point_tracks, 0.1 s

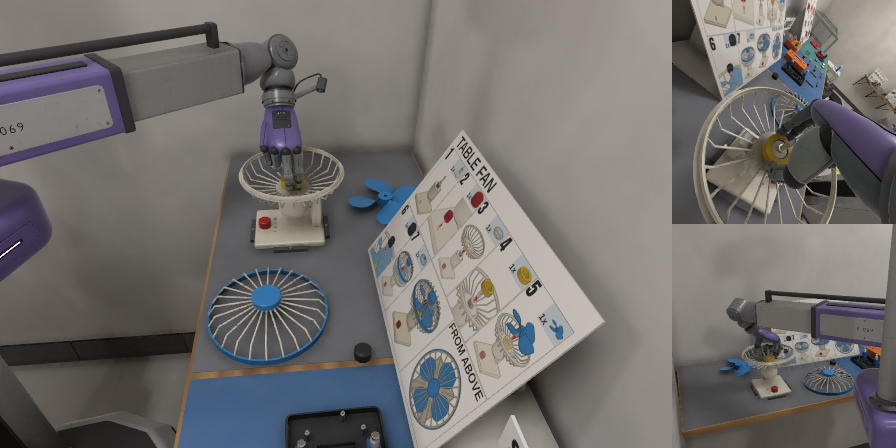R -85 -93 877, 0 79 61, 13 61 -78, 39, tips 16 19 122, 25 72 123, 6 73 123, -8 28 64, -17 31 56. Camera 596, 1 -79 -61
0: (288.1, 119.8, 0.803)
1: (291.2, 168.7, 0.900)
2: (292.8, 184.3, 0.854)
3: (0.016, 0.019, 0.122)
4: (0.025, 0.072, 0.123)
5: (0.006, 0.073, 0.123)
6: (-0.008, 0.028, 0.064)
7: (-0.017, 0.031, 0.056)

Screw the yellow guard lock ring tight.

0: (288.5, 119.4, 0.805)
1: (292.3, 170.3, 0.895)
2: (291.2, 182.0, 0.860)
3: (0.017, 0.029, 0.120)
4: (0.023, 0.063, 0.122)
5: (0.006, 0.064, 0.121)
6: (-0.009, 0.028, 0.063)
7: (-0.017, 0.031, 0.057)
